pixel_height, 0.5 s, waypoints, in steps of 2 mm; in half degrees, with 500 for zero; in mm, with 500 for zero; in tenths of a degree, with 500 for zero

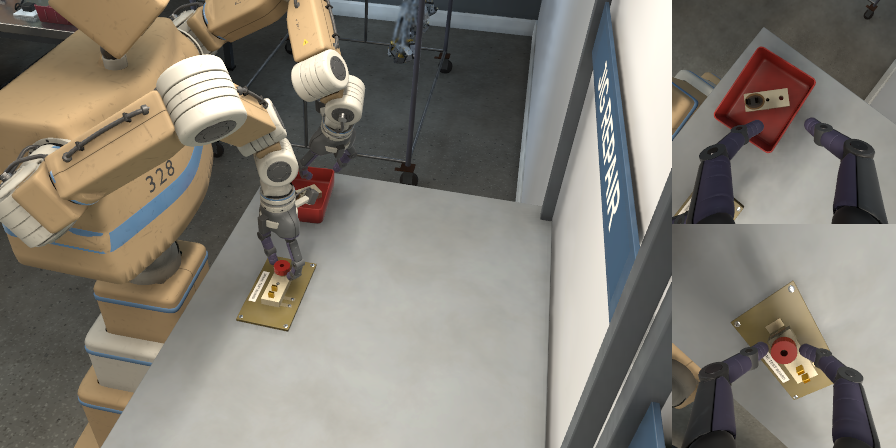R -99 837 888, -1 100 0, 66 0 -75, 36, tips 0 -26 146, 0 26 147. L -25 778 1112, -18 91 39, 91 0 42, 47, tips 0 32 146, 0 -32 147. Base. Camera 1699, 0 64 77, 100 0 0

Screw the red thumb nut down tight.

R281265431500433500487t500508499i500490498 L322169460500500500500t500500500i500500500 B500500500
